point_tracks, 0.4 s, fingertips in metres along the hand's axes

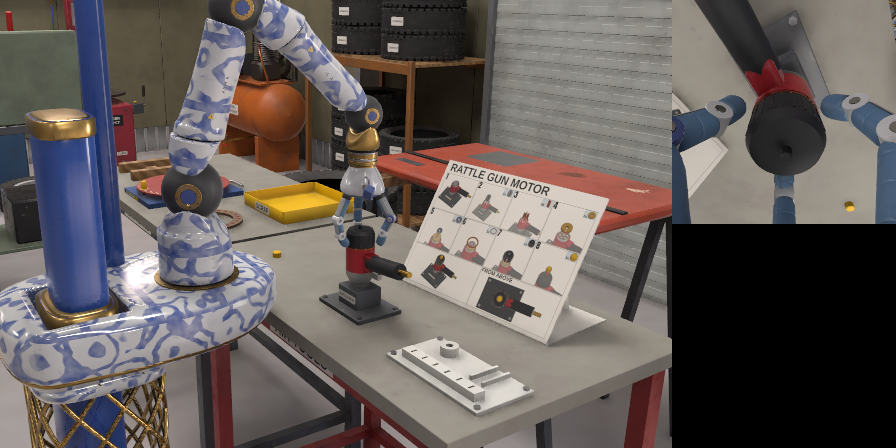R 52 25 1523, -1 96 28, -91 -12 39, 66, tips 0 -41 146, 36 20 147, -35 21 147. Base. Camera 637, 0 -95 -30
0: (361.4, 178.2, 1.489)
1: (379.9, 238.0, 1.506)
2: (341.1, 232.7, 1.540)
3 thumb: (0.000, -0.041, 0.146)
4 index: (0.036, 0.020, 0.147)
5 middle: (-0.035, 0.021, 0.147)
base: (0.000, 0.000, 0.000)

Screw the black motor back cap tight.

0: (361.3, 178.2, 1.490)
1: (379.1, 237.9, 1.507)
2: (341.7, 232.8, 1.539)
3 thumb: (0.000, -0.039, 0.146)
4 index: (0.033, 0.019, 0.147)
5 middle: (-0.033, 0.019, 0.147)
